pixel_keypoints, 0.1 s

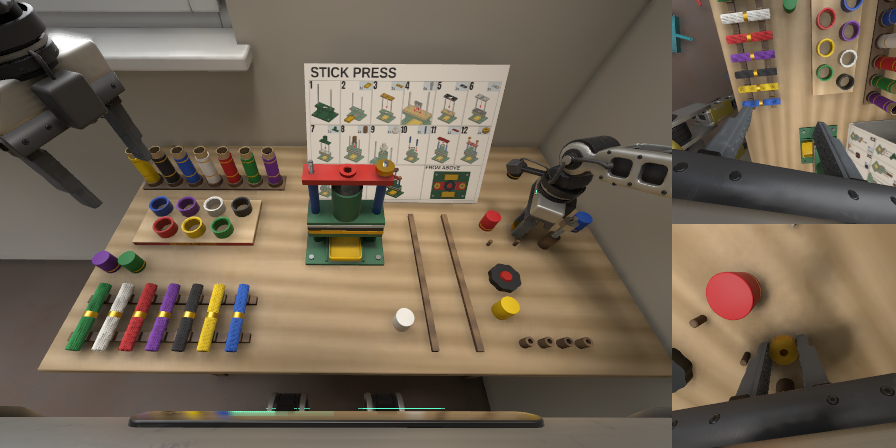R 424 6 630, 0 57 82, 51 -71 50, 29. L -259 -60 318, 0 58 82, 33 -77 55, 70. Base. Head 0 55. Camera 535, 0 -57 -82

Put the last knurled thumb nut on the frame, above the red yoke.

R722433452685500463687481456 L181259499
